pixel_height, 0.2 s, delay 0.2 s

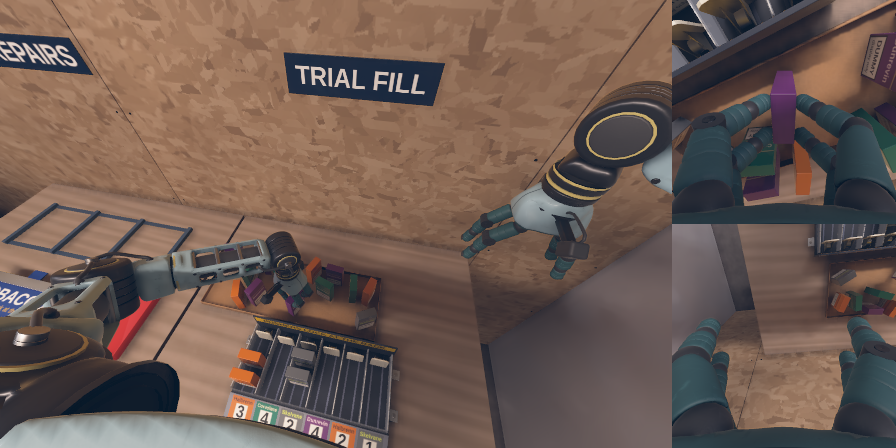R 288 344 238, 0 100 0, -95 0 30, 112, tips 19 -66 131, 19 66 131, -19 66 131, -19 -66 131. L -120 682 324, 0 100 0, -80 0 59, 19, tips 19 17 130, 19 -18 131, -19 -17 131, -19 17 131. Base. Head 17 49. Camera 786, 0 75 66, 100 0 0

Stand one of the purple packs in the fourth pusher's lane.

R510252443 L290281196499505500484t500493498i500511496m500512496r500490496 B500500500
